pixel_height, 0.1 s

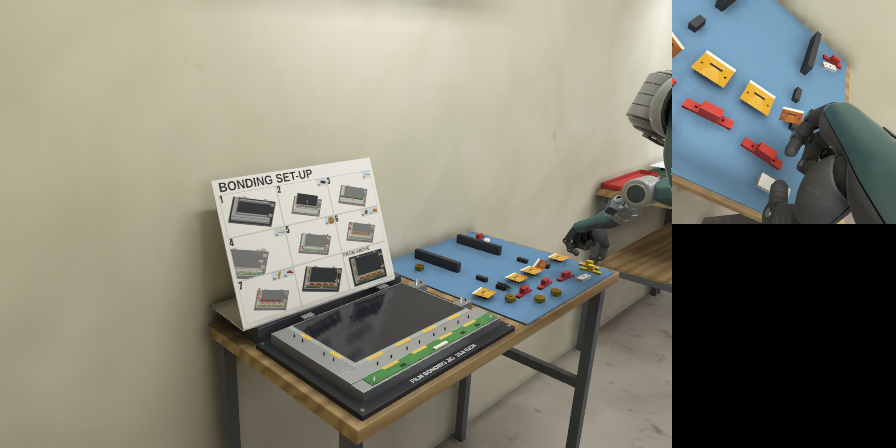R 634 499 1304, -1 100 -1, -62 0 78, 14, tips 17 26 107, 17 68 108, 6 43 75, -10 40 66, -21 39 60. Base. Camera 565, 0 30 95, 100 -1 0

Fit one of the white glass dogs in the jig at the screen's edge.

R590259052500500500501t499499500i500500500m500500500r500500500l500500500 B500500500
